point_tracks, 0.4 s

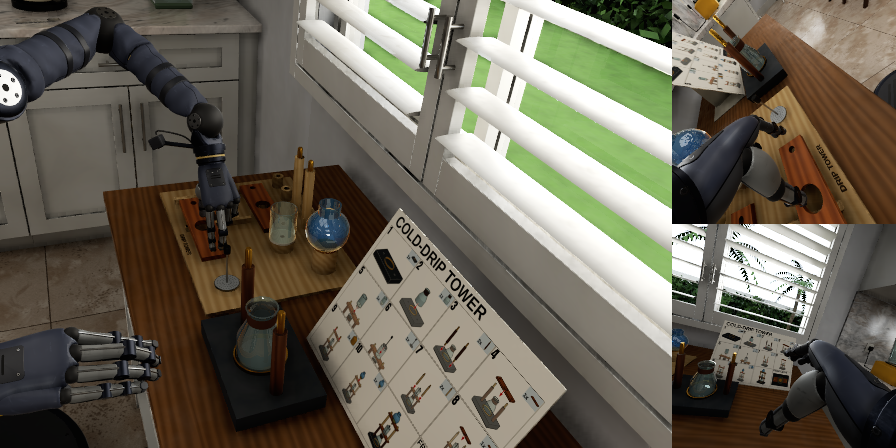R -252 160 666, 40 38 83, 88 -43 -22, 96, tips 15 -12 123, 21 106 124, 4 106 125, -13 107 122, -28 104 102. L -266 8 1289, -15 76 63, -41 -63 66, 93, tips 15 7 124, 24 -100 126, 6 -103 125, -10 -40 66, -21 -39 60. Base. Camera 1562, 10 -83 -55
0: (10.5, 346.2, 0.566)
1: (62.0, 389.6, 0.679)
2: (146.4, 349.5, 0.653)
3: (0.015, -0.012, 0.123)
4: (0.021, 0.106, 0.124)
5: (0.004, 0.106, 0.125)
6: (-0.013, 0.107, 0.122)
7: (-0.028, 0.104, 0.102)
10: (210.2, 180.7, 1.214)
11: (201.7, 210.2, 1.327)
12: (216.3, 244.2, 1.252)
13: (0.015, 0.007, 0.124)
14: (0.024, -0.100, 0.126)
15: (0.006, -0.103, 0.125)
16: (-0.010, -0.040, 0.066)
17: (-0.021, -0.039, 0.060)
base: (0.000, 0.000, 0.000)

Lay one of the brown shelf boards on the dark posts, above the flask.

0: (11.1, 346.1, 0.566)
1: (62.4, 389.5, 0.679)
2: (146.9, 349.5, 0.653)
10: (210.2, 196.1, 1.233)
11: (202.9, 225.9, 1.341)
12: (215.4, 255.4, 1.277)
13: (0.015, -0.003, 0.124)
14: (0.024, -0.100, 0.125)
15: (0.006, -0.095, 0.125)
